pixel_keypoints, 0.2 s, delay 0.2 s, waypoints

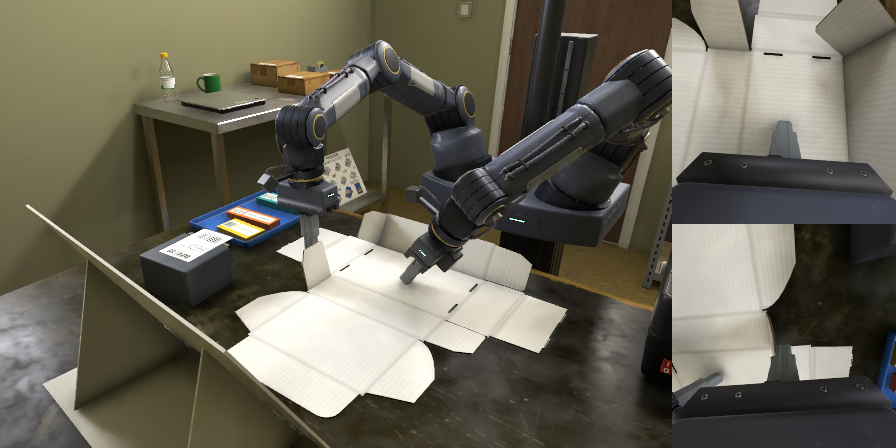R -46 37 980, 6 92 38, -78 -19 59, 0. L 134 97 969, -41 63 66, 63 -32 71, 0. Base. Camera 515, -1 -91 -42

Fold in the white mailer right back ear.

R493462473503556474495551474 L605522506573578505568584505 B500500500
